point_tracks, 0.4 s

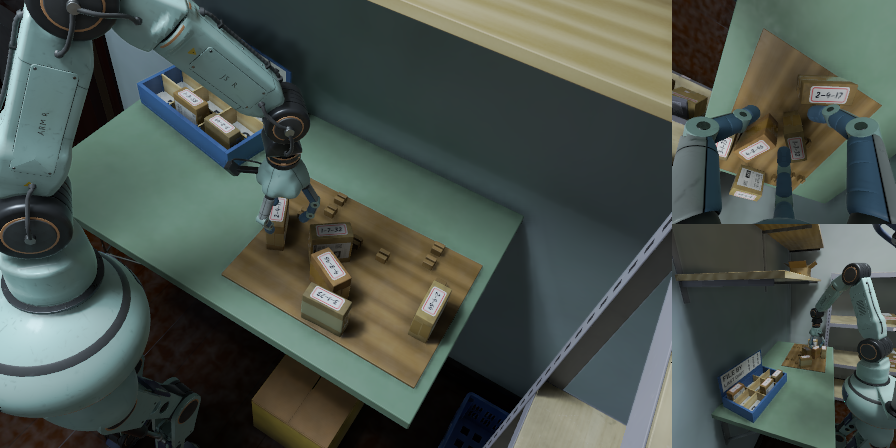R -102 -19 1138, -8 63 78, 53 -63 56, 62, tips 0 -39 147, 33 20 147, -34 20 147. Base. Camera 1047, 8 -63 -78
0: (282.3, 169.5, 1.044)
1: (268.9, 226.8, 1.115)
2: (294.0, 200.1, 1.161)
3: (0.000, -0.039, 0.147)
4: (0.033, 0.020, 0.147)
5: (-0.034, 0.020, 0.147)
base: (0.000, 0.000, 0.000)

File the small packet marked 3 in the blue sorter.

0: (304.4, 206.9, 0.986)
1: (290.0, 265.7, 1.055)
2: (313.7, 235.2, 1.103)
4: (0.034, 0.020, 0.146)
5: (-0.034, 0.019, 0.147)
